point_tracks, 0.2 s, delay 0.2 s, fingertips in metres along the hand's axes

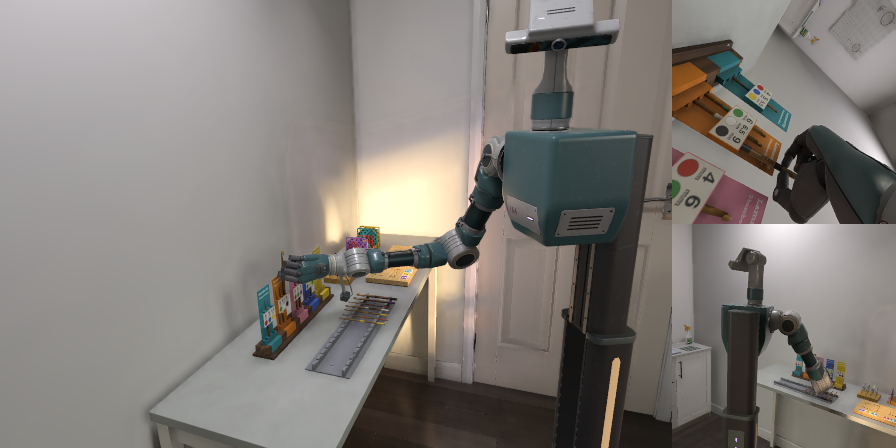R -159 130 1183, -94 -9 34, -35 20 -91, 0, tips 18 35 106, 19 54 108, 6 43 69, -10 41 62, -21 40 55. Base. Camera 625, -5 -96 -26
0: (317.8, 274.8, 1.142)
1: (280.4, 267.9, 1.192)
2: (277.0, 270.1, 1.173)
3 thumb: (0.018, 0.035, 0.106)
4 index: (0.019, 0.054, 0.108)
5 middle: (0.006, 0.043, 0.069)
6 ring: (-0.010, 0.041, 0.062)
7 little: (-0.021, 0.040, 0.055)
base: (0.000, 0.000, 0.000)

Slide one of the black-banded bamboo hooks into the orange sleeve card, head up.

0: (318.7, 280.0, 1.145)
1: (281.4, 273.2, 1.195)
2: (278.1, 275.4, 1.177)
3 thumb: (0.018, 0.036, 0.105)
4 index: (0.019, 0.053, 0.107)
7 little: (-0.021, 0.040, 0.056)
